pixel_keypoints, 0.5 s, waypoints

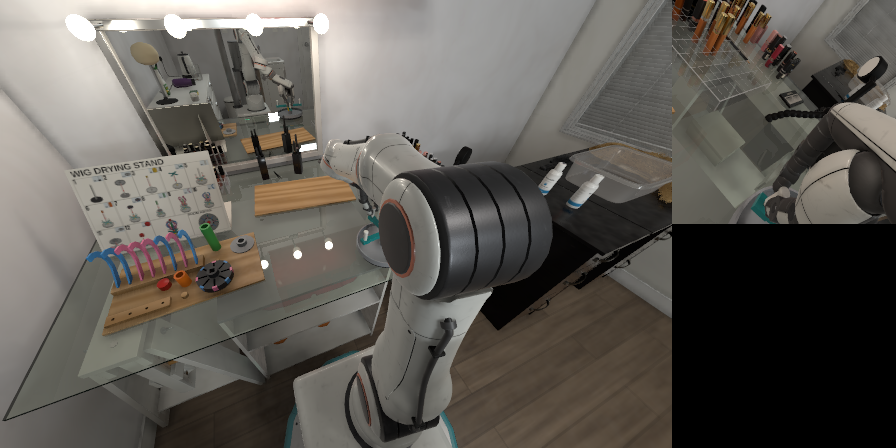R 132 -53 798, 11 71 70, 79 -49 37, 0, tips 21 54 177, 23 81 179, 9 64 90, -14 61 80, -32 60 73. Base. Camera 632, 0 -72 -69

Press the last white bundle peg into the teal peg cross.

R535441516534484514537480514t506539482i508462481m500499500r500501500l501499501 B500500500
